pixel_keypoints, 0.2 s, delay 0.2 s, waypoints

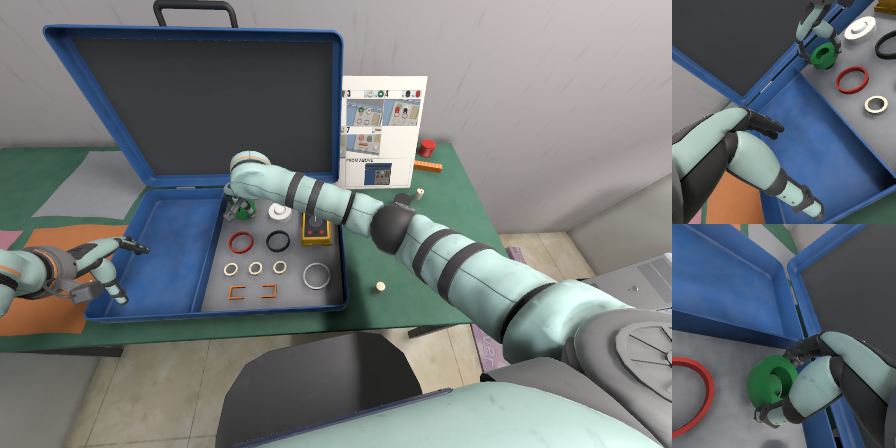R -250 -42 604, -3 53 85, -78 -54 31, 55, tips 12 6 105, 18 74 105, 4 74 106. L -371 90 410, -1 61 79, 19 78 -60, 81, tips 13 10 103, 18 -89 104, 3 -89 105. Base. Head -12 49. Camera 1325, 3 -53 -84

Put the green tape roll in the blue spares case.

R391433518415487519401470511t501517498i499489500m500494499 L237516497288612502306537499 B500500500
